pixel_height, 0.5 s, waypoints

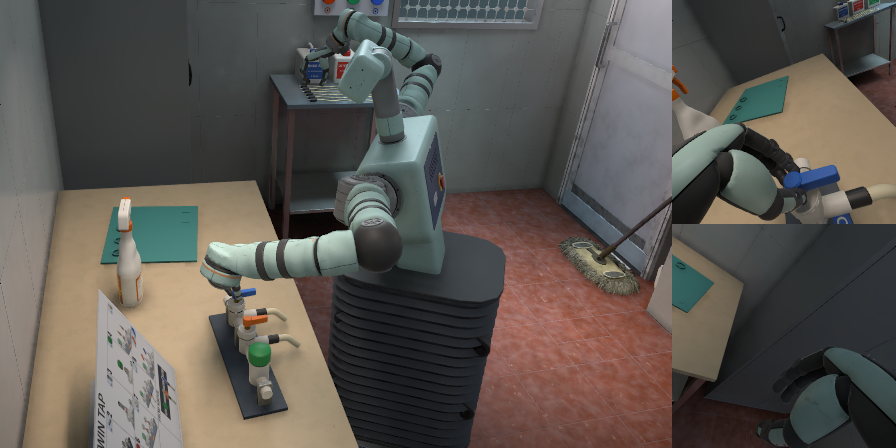R -11 641 1928, 0 100 0, -97 1 26, 29, tips 13 18 105, 20 60 105, 5 60 105. L -145 859 1159, 30 92 24, 60 1 -80, 11, tips 13 -26 104, 20 -49 105, 6 -49 105. Base. Camera 973, 4 50 86, 100 -8 0

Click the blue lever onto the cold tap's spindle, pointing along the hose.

R313080332500500500501t500500500i500500500m500500500 L234294108500500500489t503476491i497515494m499508497 B500500500
